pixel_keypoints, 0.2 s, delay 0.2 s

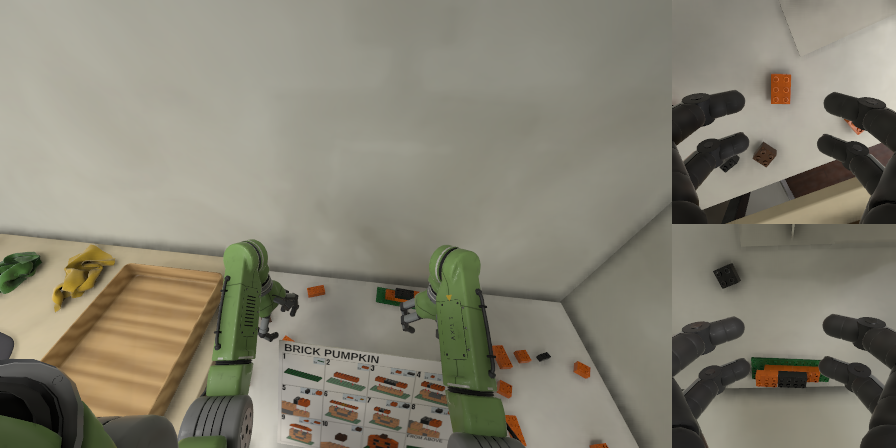R 233 267 692, 0 73 69, -99 -9 9, 55, tips 18 -35 135, 18 35 135, -18 35 135, -18 -35 135. L -157 277 742, 18 79 58, -53 58 -62, 55, tips 18 36 136, 18 -36 135, -18 -35 135, -18 35 135. Base. Camera 1611, 0 -73 -69

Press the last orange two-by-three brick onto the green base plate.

R600615501604653500572648501t500500500i500501500m500501500r500499500 L433618544439672541455641539t500500500i500500500m500500500r500501500 B500500500
